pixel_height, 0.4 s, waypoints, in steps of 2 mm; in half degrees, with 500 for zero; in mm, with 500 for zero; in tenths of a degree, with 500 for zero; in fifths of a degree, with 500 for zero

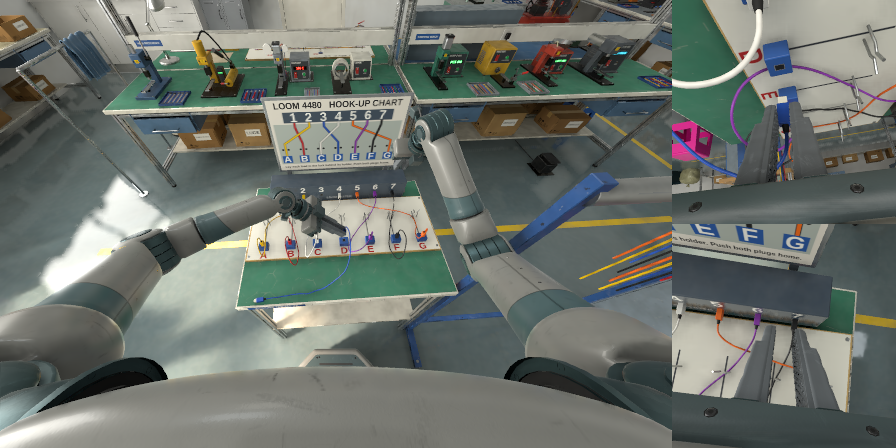R 229 533 633, -3 87 50, 100 0 7, 19. L 20 687 455, 71 70 4, -2 -3 100, 13. Base. Head 0 54. Camera 1594, 0 82 58, 100 0 0

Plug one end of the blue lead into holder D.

R399165531 L340232447497495500487 B500500500 E500500
